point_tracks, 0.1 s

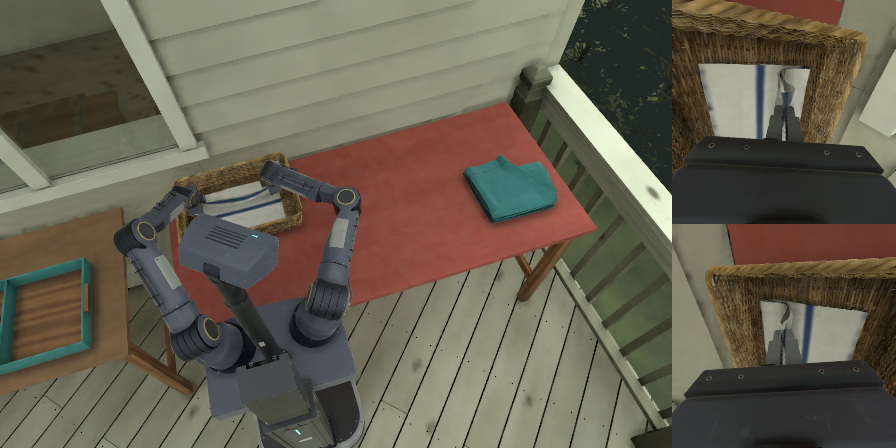R -258 -161 1849, -11 10 99, 34 94 -6, 4. L -544 -81 1822, -2 7 100, -28 -96 6, 4. Base. Camera 2403, -7 -52 -85
0: (270.5, 177.3, 1.730)
1: (270.2, 180.5, 1.849)
2: (272.2, 186.1, 1.848)
10: (190.0, 199.0, 1.702)
11: (198.1, 199.7, 1.822)
12: (199.6, 205.5, 1.821)
base: (0.000, 0.000, 0.000)

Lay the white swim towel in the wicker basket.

0: (271.6, 180.1, 1.735)
1: (271.7, 185.2, 1.854)
2: (273.4, 189.7, 1.852)
10: (191.0, 202.2, 1.707)
11: (199.5, 204.4, 1.828)
12: (201.0, 209.9, 1.825)
